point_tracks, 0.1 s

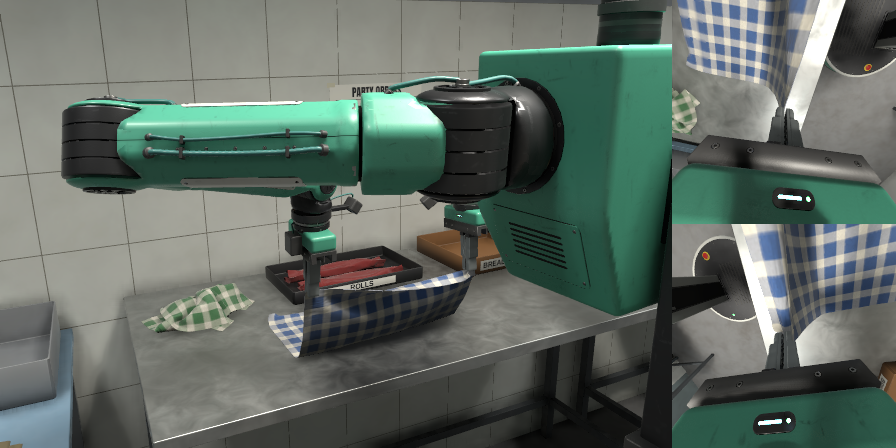R 279 84 1186, 6 98 21, -43 -16 89, 2. L -44 117 1029, -1 94 35, 42 32 -85, 2. Base. Camera 567, -3 -96 -27
0: (467.8, 206.7, 1.161)
1: (471.8, 264.2, 1.176)
2: (465.1, 261.8, 1.195)
10: (310.4, 225.8, 0.987)
11: (313.4, 290.2, 1.019)
12: (308.7, 285.3, 1.038)
base: (0.000, 0.000, 0.000)

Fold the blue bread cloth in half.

0: (459.5, 201.8, 1.183)
1: (465.3, 258.6, 1.193)
2: (458.3, 256.6, 1.214)
10: (302.3, 217.1, 1.018)
11: (307.9, 281.9, 1.039)
12: (303.1, 277.9, 1.060)
